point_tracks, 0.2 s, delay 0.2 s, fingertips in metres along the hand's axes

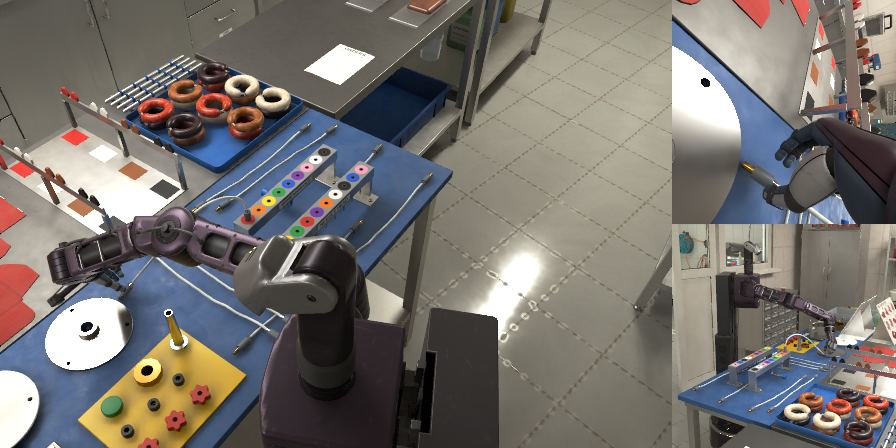R -477 127 1286, 44 54 72, -47 -54 70, 28, tips 13 19 105, 19 60 105, 5 60 105, -9 34 56, -18 33 50. Base. Camera 1077, 0 -68 -73
0: (76.4, 253.7, 1.199)
1: (120.4, 287.6, 1.269)
2: (115.7, 274.2, 1.302)
3 thumb: (0.013, 0.019, 0.105)
4 index: (0.019, 0.060, 0.105)
5 middle: (0.005, 0.060, 0.105)
6 ring: (-0.009, 0.034, 0.056)
7 little: (-0.018, 0.033, 0.050)
base: (0.000, 0.000, 0.000)

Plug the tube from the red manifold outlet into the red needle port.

0: (83.5, 261.0, 1.217)
1: (126.5, 293.9, 1.287)
2: (121.6, 280.5, 1.320)
3 thumb: (0.013, 0.018, 0.105)
